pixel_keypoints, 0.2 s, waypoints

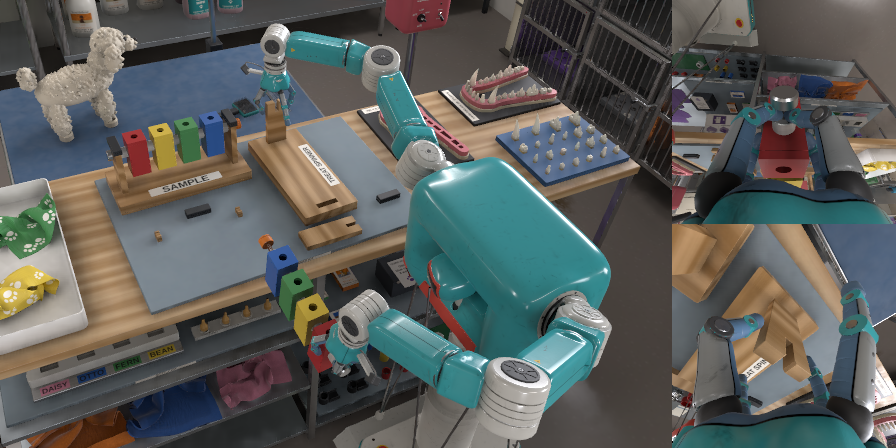R -175 -332 1938, -7 71 70, 87 -30 40, 63, tips 0 -37 123, 77 0 122, 0 39 123, -82 0 119. L 4 267 1353, -21 51 83, -27 79 -55, 36, tips 0 9 121, 10 0 123, 0 -40 123, -39 0 122. Base. Camera 1256, 6 -72 -69

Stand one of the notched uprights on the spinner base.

R439263492423325492453313494t500494500i514500491m500506500r489500493 L516664499498711502504683496t502478485i463508466m508543477r543503476 B500500500
